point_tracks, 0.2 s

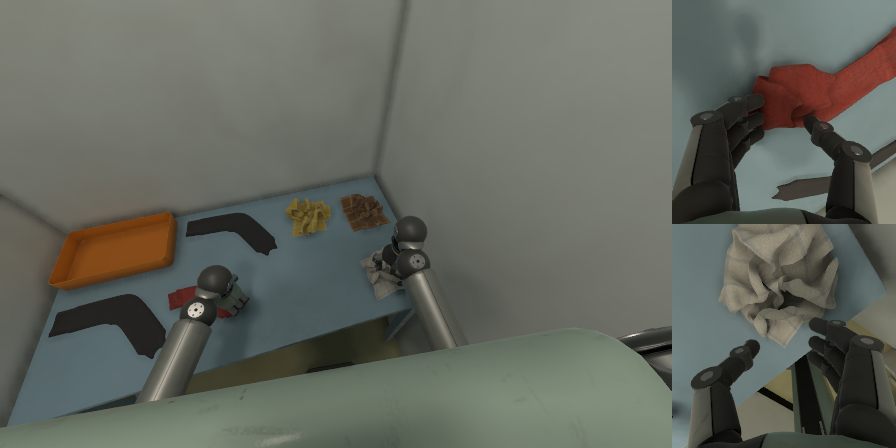R 176 152 777, -1 57 82, 90 37 -24, 57, tips 0 -38 145, 23 37 147, 0 37 147, -23 37 147. L -348 244 792, -24 45 86, -84 -54 5, 46, tips 0 33 145, 23 -31 147, 0 -31 147, -23 -31 147. Base. Head -9 54. Camera 1625, 0 -58 -81
0: (398.6, 252.9, 0.679)
1: (378.8, 265.7, 0.787)
2: (401.9, 275.7, 0.768)
3: (0.000, -0.038, 0.145)
4: (0.023, 0.037, 0.147)
5: (0.000, 0.037, 0.147)
6: (-0.023, 0.037, 0.147)
10: (221.9, 290.1, 0.689)
11: (219.5, 292.4, 0.794)
12: (236.1, 303.9, 0.791)
13: (0.000, 0.033, 0.145)
14: (0.023, -0.031, 0.147)
15: (0.000, -0.031, 0.147)
16: (-0.023, -0.031, 0.147)
base: (0.000, 0.000, 0.000)
head: (-0.152, 0.948)

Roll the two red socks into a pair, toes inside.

0: (398.8, 252.9, 0.679)
1: (378.8, 265.7, 0.787)
2: (402.0, 275.8, 0.768)
5: (0.000, 0.036, 0.147)
6: (-0.023, 0.036, 0.147)
10: (217.1, 286.2, 0.679)
11: (216.8, 291.2, 0.783)
12: (232.3, 301.0, 0.779)
13: (0.000, 0.030, 0.145)
14: (0.023, -0.029, 0.147)
15: (0.000, -0.029, 0.147)
16: (-0.023, -0.029, 0.146)
